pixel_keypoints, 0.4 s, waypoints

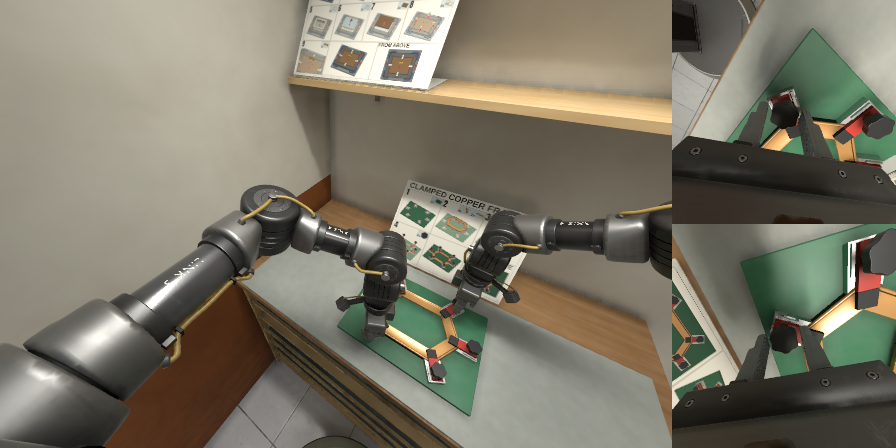R 371 236 679, 1 76 65, -58 53 -62, 41. L 98 284 622, 0 76 65, 15 -65 75, 41. Base. Camera 689, 0 -76 -65

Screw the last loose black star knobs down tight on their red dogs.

R637580498614602504629629494 L539617500526640491543664510
